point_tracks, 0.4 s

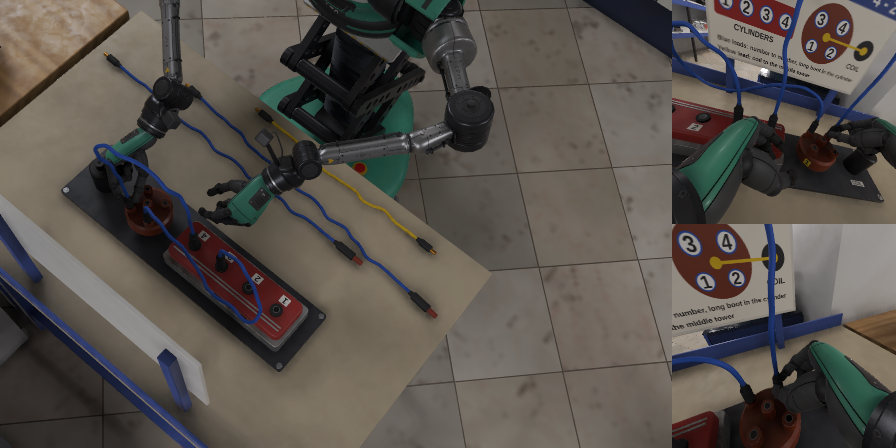R -407 -54 1577, 1 92 38, -95 13 -30, 0, tips 18 37 124, 16 60 126, 7 45 63, -10 43 56, -22 42 51. L -254 -44 1590, -81 -2 58, 31 -86 41, 15, tips 14 -25 124, 16 -68 125, 6 -43 74, -10 -40 66, -21 -39 59. Base. Camera 1559, 10 -40 -91
0: (121.8, 137.1, 1.531)
1: (133.7, 195.2, 1.580)
2: (123.1, 196.4, 1.574)
3: (0.018, 0.037, 0.124)
4: (0.016, 0.060, 0.126)
5: (0.007, 0.045, 0.063)
6: (-0.010, 0.043, 0.056)
7: (-0.022, 0.042, 0.051)
10: (252.9, 200.8, 1.520)
11: (210.8, 193.3, 1.597)
12: (204.1, 208.4, 1.583)
13: (0.014, -0.025, 0.124)
14: (0.016, -0.068, 0.125)
15: (0.006, -0.043, 0.074)
16: (-0.010, -0.040, 0.066)
17: (-0.021, -0.039, 0.059)
base: (0.000, 0.000, 0.000)

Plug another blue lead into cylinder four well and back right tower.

0: (122.3, 138.7, 1.532)
1: (134.8, 196.3, 1.583)
2: (124.4, 197.6, 1.577)
3: (0.019, 0.065, 0.110)
4: (0.022, 0.028, 0.110)
7: (-0.021, 0.042, 0.051)
10: (252.5, 201.7, 1.520)
11: (210.4, 194.2, 1.597)
12: (203.7, 209.3, 1.583)
13: (0.015, -0.025, 0.124)
14: (0.015, -0.068, 0.125)
15: (0.006, -0.044, 0.074)
16: (-0.010, -0.040, 0.065)
17: (-0.021, -0.039, 0.060)
